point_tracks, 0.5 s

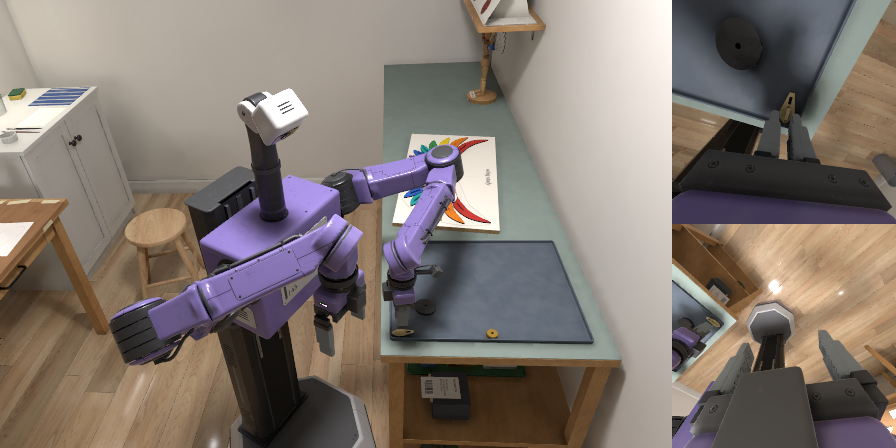R 13 198 982, 7 80 59, -56 52 -64, 94. L 166 237 1326, 7 80 60, 7 59 -80, 16. Base. Camera 1893, -6 -80 -59
0: (338.0, 281.4, 0.911)
1: (358.2, 309.5, 1.019)
2: (324.6, 349.1, 0.946)
10: (400.9, 281.9, 1.254)
11: (401.7, 321.7, 1.312)
12: (399.3, 311.4, 1.340)
base: (0.000, 0.000, 0.000)

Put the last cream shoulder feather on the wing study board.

0: (338.2, 281.3, 0.912)
1: (358.3, 309.3, 1.019)
2: (324.7, 348.9, 0.946)
10: (398.5, 287.3, 1.261)
11: (399.0, 326.9, 1.318)
12: (397.2, 316.5, 1.347)
